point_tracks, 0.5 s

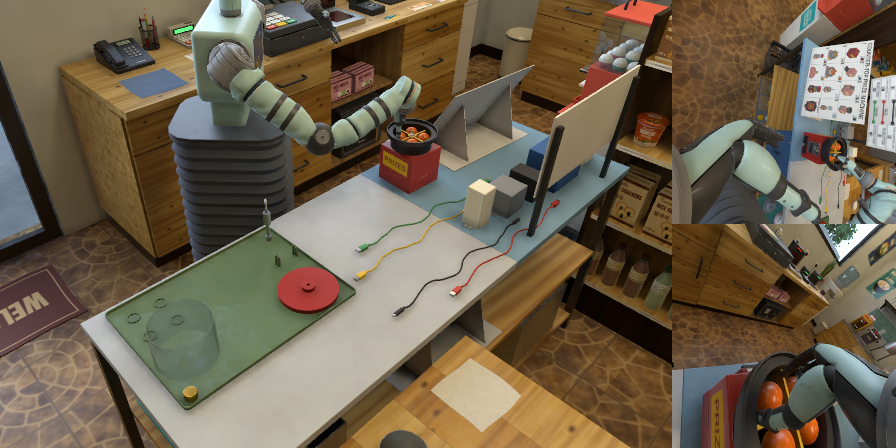R 202 -299 1815, 0 79 62, 17 -61 78, 34, tips 13 6 104, 13 68 105, 5 37 53. L -11 -684 1994, 34 64 -69, -38 -57 -73, 81, tips 13 10 103, 18 -89 104, 3 -90 105. Base. Camera 1063, 1 -79 -62
0: (401.2, 94.4, 1.741)
1: (397.7, 133.3, 1.794)
2: (399.0, 125.3, 1.836)
3: (0.013, 0.006, 0.104)
4: (0.013, 0.068, 0.105)
5: (0.005, 0.037, 0.053)
10: (320.6, 14.5, 2.076)
11: (326.1, 15.9, 1.957)
12: (337.2, 39.5, 2.030)
13: (0.013, 0.010, 0.103)
14: (0.018, -0.089, 0.104)
15: (0.003, -0.090, 0.105)
base: (0.000, 0.000, 0.000)

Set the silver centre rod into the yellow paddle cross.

0: (402.0, 84.3, 1.722)
1: (398.5, 123.4, 1.777)
2: (399.7, 116.4, 1.814)
3: (0.013, 0.012, 0.105)
4: (0.013, 0.066, 0.105)
5: (0.005, 0.036, 0.062)
10: (320.6, 14.5, 2.076)
11: (326.0, 16.0, 1.957)
12: (337.2, 39.4, 2.031)
15: (0.003, -0.089, 0.105)
